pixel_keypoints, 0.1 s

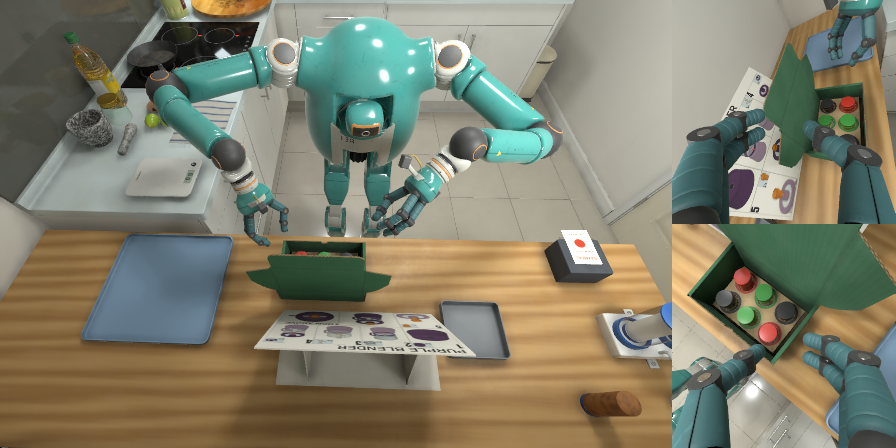R -165 25 808, 31 76 57, -78 55 -30, 41, tips 0 -30 146, 12 29 147, -12 29 147. L 101 -6 664, -73 67 17, -17 -42 89, 41, tips 0 30 145, 12 -29 146, -12 -29 147. Base. Camera 882, -1 -53 -85

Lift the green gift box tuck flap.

R402457497438500491417524485t500500500i500501500m500500500 L564445446519494461522510473t500495499i500504499m500504499 B500500500
